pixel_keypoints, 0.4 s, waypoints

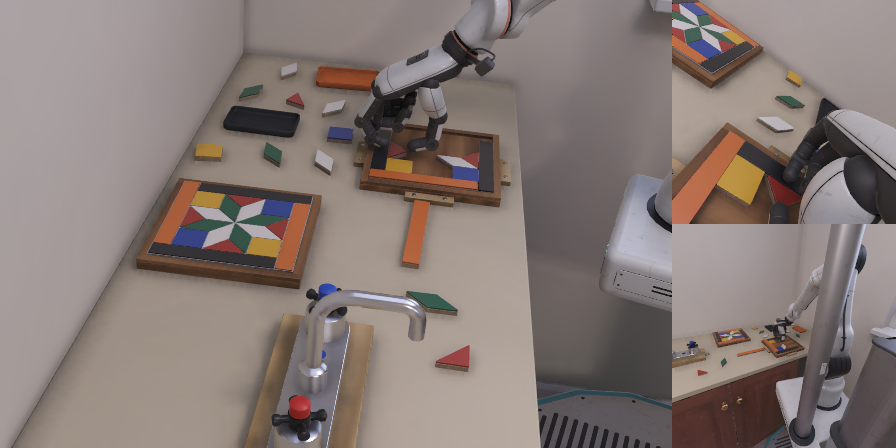R 107 -128 1602, -8 86 51, -99 -13 7, 16, tips 24 41 155, 24 93 157, 9 62 104, -14 57 90, -31 56 82. Base. Camera 768, 7 -84 -54

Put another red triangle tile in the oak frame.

R568285497569383498552380497t500501500i500500500m500500502r500500503l501499502 B500500500
